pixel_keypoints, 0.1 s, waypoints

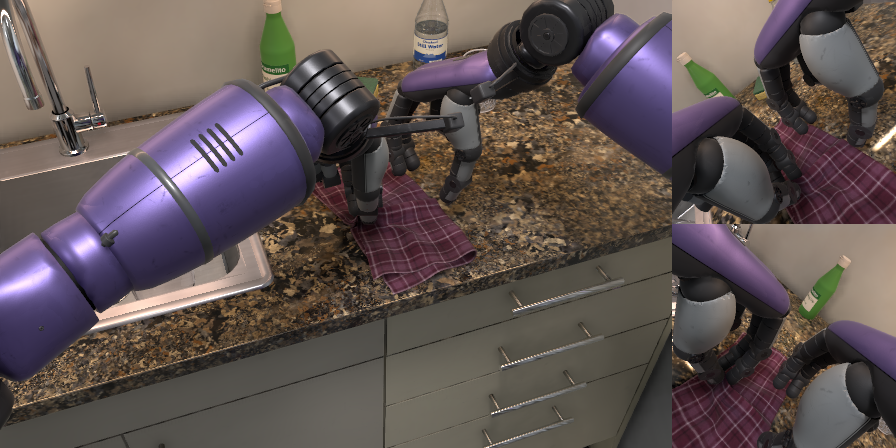R 144 -79 1059, -5 77 63, -61 -53 59, 70, tips 26 34 218, 41 130 219, 11 130 219, -17 70 116, -37 69 104. L 47 -25 1030, 15 71 69, 10 68 -73, 0, tips 28 -73 215, 41 -96 218, 11 -95 217, -18 -75 98, -39 -73 89. Camera 713, -4 -74 -67

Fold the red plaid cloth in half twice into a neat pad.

R602322495609443496572404495t500500500i500500500m500499500r500499500l500500499 L519368488530470489528457489t501491497i499505498m500504498r500500500l501501500
